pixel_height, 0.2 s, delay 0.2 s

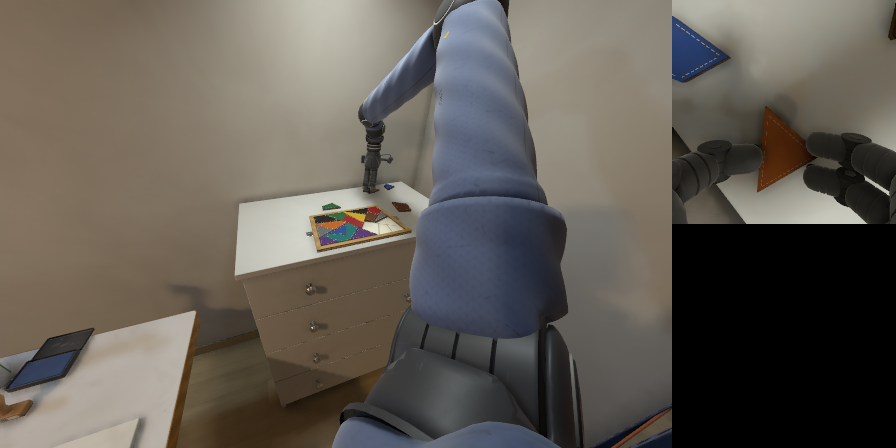R 159 415 968, 0 100 -2, -25 -2 -97, 34, tips 0 -29 159, 15 27 160, -15 28 160. Base. Head -51 32. Camera 432, 0 53 85, 100 0 0

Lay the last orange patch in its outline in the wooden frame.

R373188042500559500485t500504499i500495498m500497499 B500500500
